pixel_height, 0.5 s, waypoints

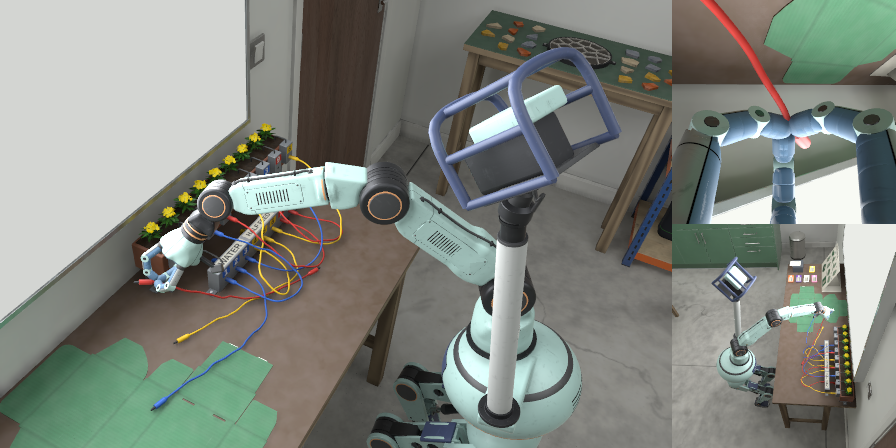R -318 1042 966, -55 80 -22, -45 -51 -73, 0, tips 0 -2 133, 9 8 132, -8 4 131. Base. Camera 1228, 5 65 75, 100 -8 0

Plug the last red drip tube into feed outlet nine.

R146253330494509516525t500522478i473482469m526485470 B500500500
